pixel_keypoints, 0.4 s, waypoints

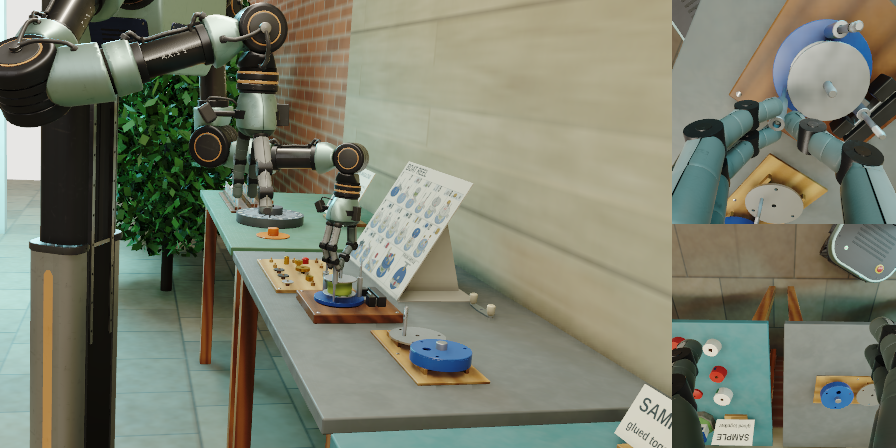R -118 -42 1157, -4 98 17, -30 -18 94, 126, tips 0 -75 146, 12 74 147, -12 74 147. L 5 86 1779, -12 98 13, 67 -1 75, 0, tips 0 8 146, 12 -9 147, -12 -9 147. Base. Camera 519, 7 -98 -18

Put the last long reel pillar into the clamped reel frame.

R421332500t500500500i500500500m500500500 L507496503502575501498574504t500495498i500506498m500503499 B500500500
